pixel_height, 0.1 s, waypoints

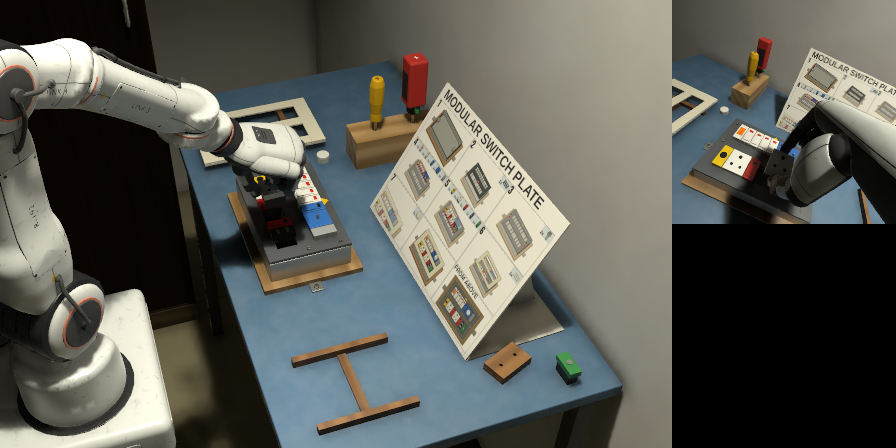R -122 1005 1213, -4 97 24, 95 -4 32, 23, tips 21 36 177, 21 97 178, 9 64 89, -15 61 79, -31 60 72. Base. Camera 1155, 0 67 74, 100 1 0

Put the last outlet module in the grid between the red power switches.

R270190126501500500484t501517496i502486497m500500500r500501500l501499501 B500500500
